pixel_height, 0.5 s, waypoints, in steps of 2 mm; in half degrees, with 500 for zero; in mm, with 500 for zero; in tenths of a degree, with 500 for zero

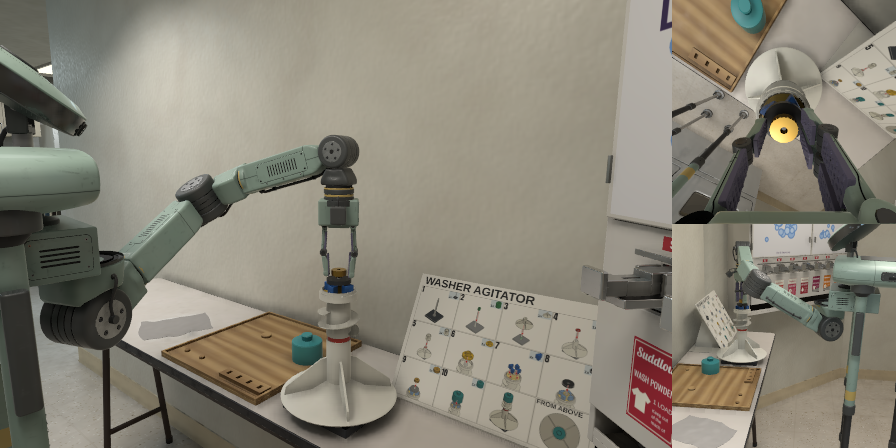R 6 241 937, 0 100 0, 100 0 -5, 40. Base. Camera 1305, 0 16 99, 100 0 0

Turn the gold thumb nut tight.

R338266532500412500479
